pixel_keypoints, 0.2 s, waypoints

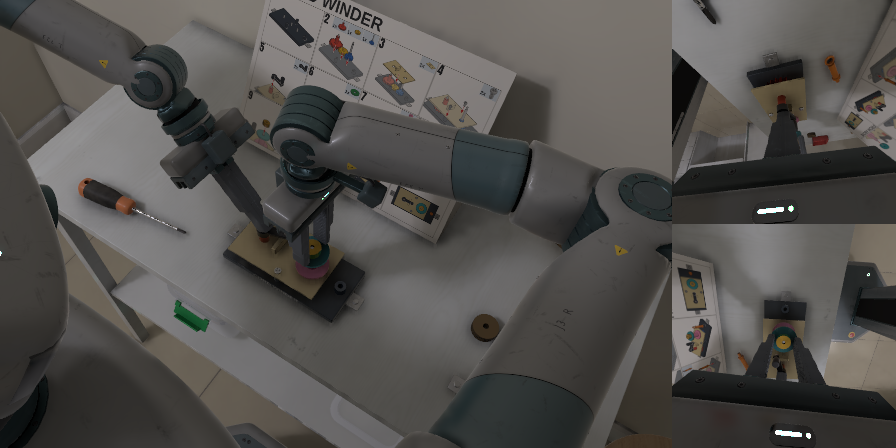R -36 31 863, -3 53 85, -61 66 -43, 36. L -111 -3 903, 50 75 44, 61 -66 43, 0. Base. Camera 850, 3 -53 -85

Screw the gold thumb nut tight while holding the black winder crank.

R474460501476505503474555497 L384413512433498512424510512
